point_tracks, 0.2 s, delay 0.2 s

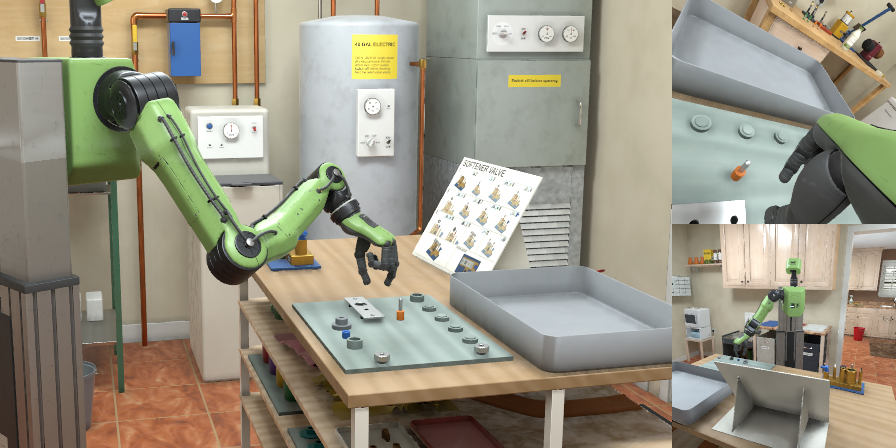R 84 112 2019, 1 99 15, 95 4 -32, 16, tips 15 25 125, 15 69 126, 7 43 74, -10 40 66. Base. Camera 1401, 0 -98 -18
0: (375.8, 219.5, 2.001)
1: (367.9, 277.4, 2.024)
2: (384.7, 278.3, 2.013)
3: (0.015, 0.025, 0.125)
4: (0.015, 0.069, 0.126)
5: (0.007, 0.043, 0.074)
6: (-0.010, 0.040, 0.066)
base: (0.000, 0.000, 0.000)

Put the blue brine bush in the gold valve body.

0: (375.7, 219.4, 2.002)
1: (367.9, 277.4, 2.025)
2: (384.7, 278.3, 2.014)
3: (0.015, 0.026, 0.125)
base: (0.000, 0.000, -0.135)
